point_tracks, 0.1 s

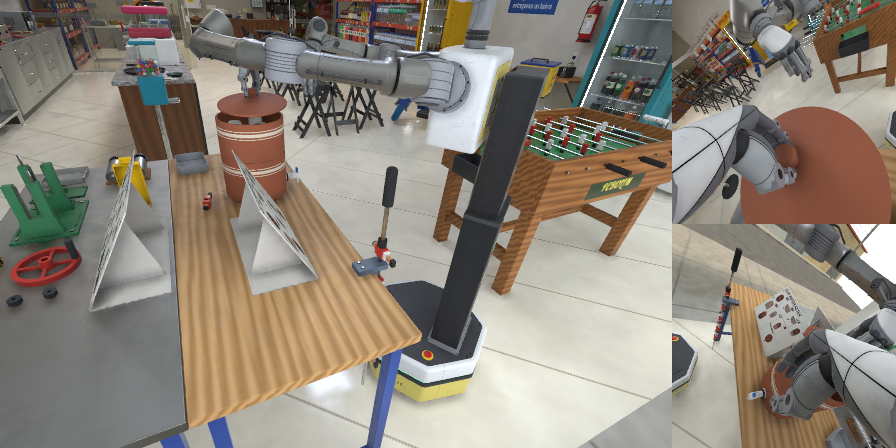R -99 -536 1356, -4 84 54, -29 51 -81, 36, tips 14 25 134, 25 77 136, 6 77 136, -11 43 71. L -307 -473 1212, -2 84 54, -40 49 -78, 27, tips 15 -30 134, 27 -74 136, 7 -72 135, -12 -46 60. Base. Camera 1481, 4 -84 -54
0: (310.4, 56.5, 1.291)
1: (312.8, 88.3, 1.379)
2: (307.9, 91.0, 1.334)
3: (0.014, 0.025, 0.134)
4: (0.025, 0.077, 0.136)
5: (0.006, 0.077, 0.136)
6: (-0.011, 0.043, 0.071)
10: (245.3, 54.0, 1.147)
11: (245.5, 92.4, 1.194)
12: (253.3, 90.0, 1.230)
13: (0.015, -0.030, 0.134)
14: (0.027, -0.074, 0.136)
15: (0.007, -0.072, 0.135)
16: (-0.012, -0.046, 0.060)
base: (0.000, 0.000, 0.000)

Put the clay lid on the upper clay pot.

0: (310.6, 56.4, 1.290)
1: (313.0, 88.1, 1.378)
2: (308.1, 90.8, 1.333)
3: (0.015, 0.025, 0.134)
4: (0.025, 0.077, 0.135)
10: (244.7, 52.2, 1.163)
11: (245.8, 89.8, 1.215)
12: (251.0, 88.2, 1.241)
13: (0.018, -0.065, 0.120)
14: (0.023, -0.054, 0.130)
15: (0.007, -0.058, 0.129)
